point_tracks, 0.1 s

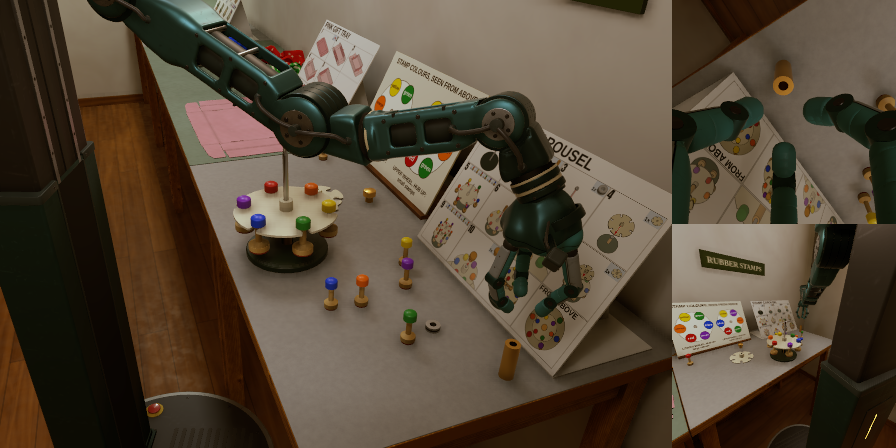R 251 100 753, -3 87 49, -77 -33 54, 33, tips 0 -26 152, 21 12 152, -21 12 152. Base. Camera 1451, 2 -87 -49
0: (541.2, 219.2, 0.693)
1: (541.8, 305.4, 0.738)
2: (504.0, 289.4, 0.767)
3: (0.000, -0.026, 0.152)
4: (0.021, 0.012, 0.152)
5: (-0.021, 0.012, 0.152)
base: (0.000, 0.000, 0.000)

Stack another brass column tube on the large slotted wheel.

0: (537.6, 234.6, 0.704)
1: (538.6, 318.7, 0.749)
2: (501.2, 302.4, 0.778)
3: (0.000, -0.025, 0.152)
4: (0.021, 0.012, 0.153)
